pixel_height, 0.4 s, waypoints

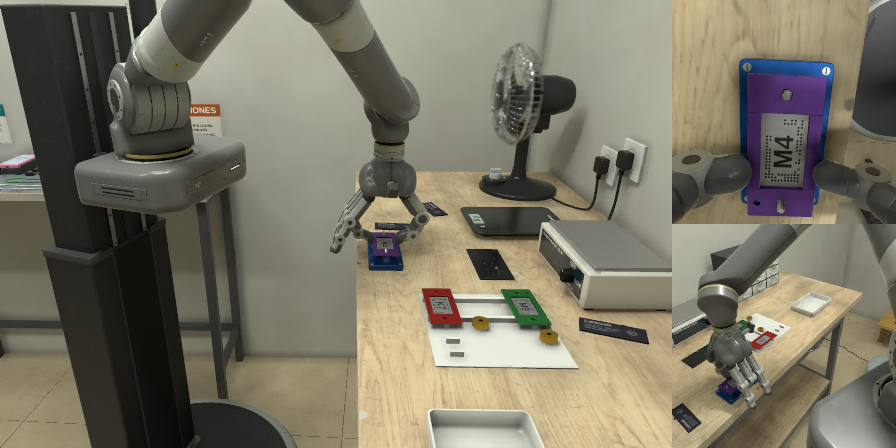R 97 425 960, -2 100 0, -100 -2 3, 41, tips 0 -34 158, 30 99 175, 0 30 160, -30 95 176. Camera 459, 0 38 93, 100 1 0

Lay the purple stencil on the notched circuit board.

R383242028499500499485t500500499i500500500m500499499r500501499
